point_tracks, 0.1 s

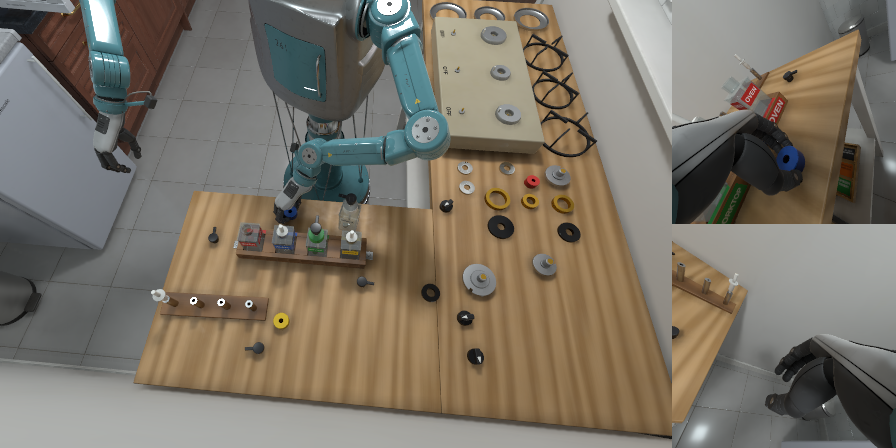R -534 -164 851, -1 43 90, -49 79 -38, 30, tips 15 24 125, 24 69 126, 6 69 125. L -136 -38 985, 0 43 90, 68 -66 32, 32, tips 16 -24 124, 24 -71 125, 7 -72 125. Base. Camera 893, 1 -43 -90
0: (99.6, 128.1, 0.742)
1: (136.1, 153.1, 0.860)
2: (122.1, 167.0, 0.841)
3: (0.015, 0.024, 0.125)
4: (0.024, 0.069, 0.126)
5: (0.006, 0.069, 0.125)
10: (284.3, 189.7, 0.877)
11: (295.9, 204.8, 0.994)
12: (283.5, 216.0, 0.977)
13: (0.016, -0.024, 0.124)
14: (0.024, -0.071, 0.125)
15: (0.007, -0.072, 0.125)
base: (0.000, 0.000, 0.000)

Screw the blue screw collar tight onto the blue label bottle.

4: (0.024, 0.070, 0.126)
5: (0.006, 0.070, 0.125)
10: (282.6, 183.7, 0.852)
11: (292.8, 201.6, 0.966)
12: (283.8, 209.7, 0.955)
13: (0.017, -0.048, 0.117)
14: (0.023, -0.059, 0.122)
15: (0.006, -0.059, 0.121)
